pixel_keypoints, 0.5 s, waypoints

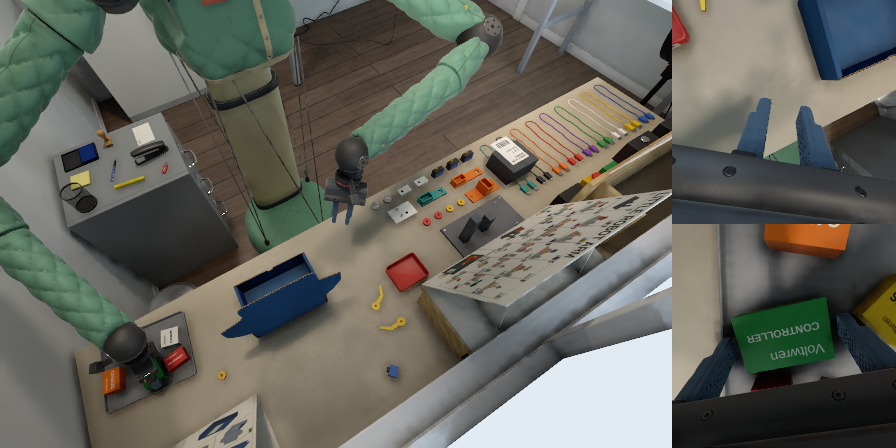R -526 408 953, -15 63 76, -64 -65 40, 99. L 14 -15 972, -13 75 65, -99 -14 -3, 26. Base. Camera 1033, -4 -49 -87

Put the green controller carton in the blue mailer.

R301693499319732508308697491 L510439500 B500500500
